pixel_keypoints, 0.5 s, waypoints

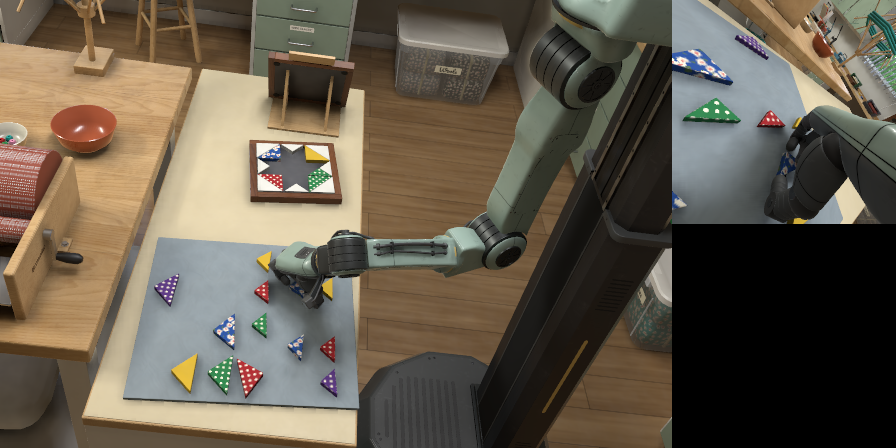R -82 146 1526, 1 61 79, -75 -52 41, 27, tips 22 24 129, 22 88 131, 8 53 89, -13 49 80. Base. Camera 1169, 13 -72 -68

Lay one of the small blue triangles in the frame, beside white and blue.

R458552500468607501455591499t500504500i501495500m500500500r500500500 B500500500
